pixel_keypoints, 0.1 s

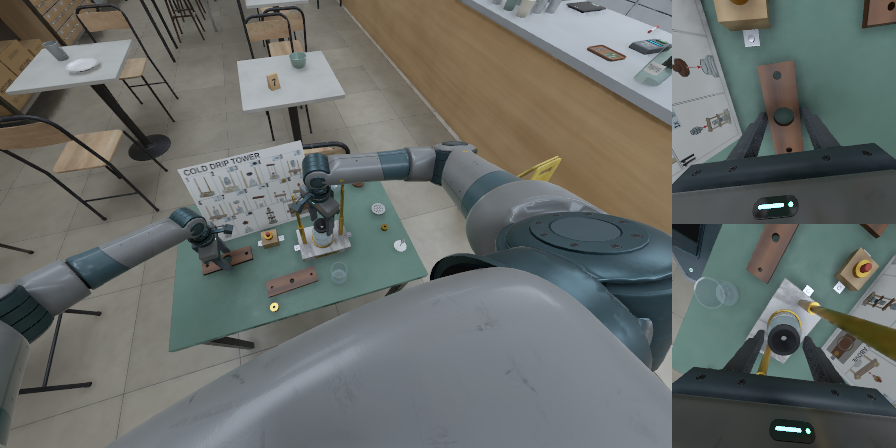R -50 2 784, 0 52 85, -68 -63 38, 72. L -408 132 840, 0 52 85, 35 80 -49, 65. Base. Camera 803, 0 -52 -85

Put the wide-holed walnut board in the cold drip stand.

R483469500 L376530501392562507390541494 B500500500
